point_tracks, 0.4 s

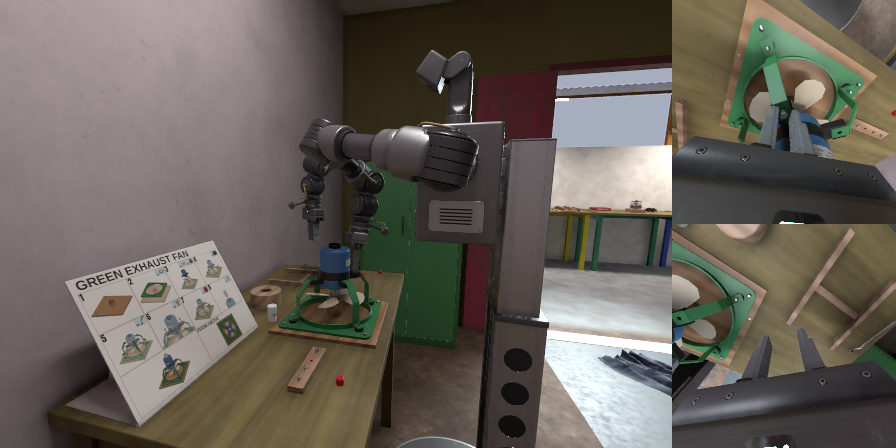R -90 55 1282, 0 99 14, -50 -13 86, 36. L 63 143 1078, -14 99 6, -4 6 -100, 16. Base. Camera 459, 0 -99 -14
0: (312.1, 206.9, 1.264)
1: (315.5, 238.1, 1.258)
2: (309.3, 235.8, 1.306)
10: (359.0, 230.5, 1.071)
11: (354.0, 266.9, 1.060)
12: (353.8, 264.8, 1.097)
base: (0.000, 0.000, 0.000)

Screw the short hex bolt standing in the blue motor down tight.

0: (312.1, 206.8, 1.265)
1: (315.5, 238.1, 1.258)
2: (309.3, 235.8, 1.306)
10: (359.2, 230.5, 1.072)
11: (358.4, 267.1, 1.068)
12: (349.6, 264.6, 1.090)
